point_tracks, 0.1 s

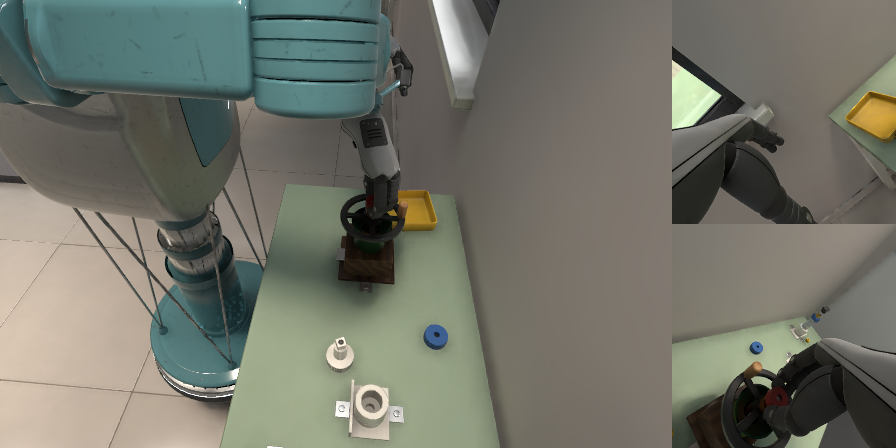R 61 -37 616, -2 67 74, 26 72 -65, 19, tips 16 30 124, 24 63 125, 6 64 125. L 84 -284 803, -2 67 74, -100 -7 3, 96, tips 15 12 123, 21 -106 124, 4 -106 125. Base. Camera 1387, 2 -67 -74
0: (381.9, 136.6, 0.527)
1: (369.6, 191.5, 0.628)
2: (377.5, 208.0, 0.603)
3: (0.016, 0.030, 0.124)
4: (0.024, 0.063, 0.125)
5: (0.006, 0.064, 0.125)
10: (381.4, 26.4, 0.715)
11: (347.3, 85.2, 0.805)
12: (403.0, 88.4, 0.801)
13: (0.015, 0.012, 0.123)
14: (0.021, -0.106, 0.124)
15: (0.004, -0.106, 0.125)
base: (0.000, 0.000, 0.000)

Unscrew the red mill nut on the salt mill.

0: (382.4, 136.8, 0.527)
1: (370.3, 195.0, 0.623)
2: (377.6, 204.7, 0.608)
3: (0.017, 0.048, 0.118)
4: (0.023, 0.056, 0.123)
5: (0.006, 0.054, 0.122)
10: (381.6, 26.4, 0.714)
11: (347.4, 85.2, 0.805)
12: (403.2, 88.4, 0.801)
